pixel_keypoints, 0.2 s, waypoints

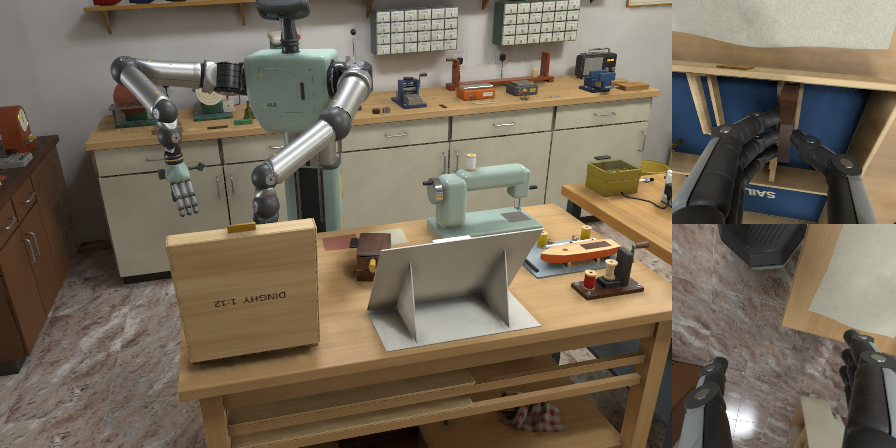R -519 -68 1950, 5 91 41, 52 32 -79, 126, tips 0 -75 145, 23 74 147, 0 74 147, -23 74 147. L -202 168 1689, -3 94 33, 98 -3 20, 9, tips 0 15 144, 23 -11 147, 0 -11 147, -23 -11 147. Base. Camera 1675, -4 -91 -41

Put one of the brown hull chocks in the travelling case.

R340418500339459500353478500i500500500m500500500r500500500 L430531502434588502427589503t500485493i500509497m500509497r500509496 B500500500
